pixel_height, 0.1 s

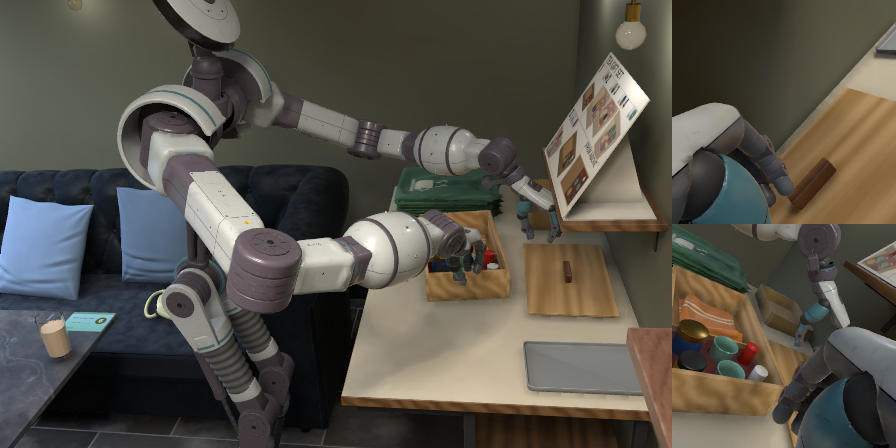R 238 852 1416, 14 97 19, 57 -24 78, 25, tips 22 35 154, 30 81 154, 6 81 154. L 487 902 1669, 8 100 1, -86 6 50, 35, tips 21 -30 153, 30 -86 154, 6 -86 154. Base. Camera 1025, -4 44 90, 100 9 0

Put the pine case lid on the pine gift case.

R468275174500503500499t500499500i500500500m500500500 L553243104496483495501t500500500m500500500
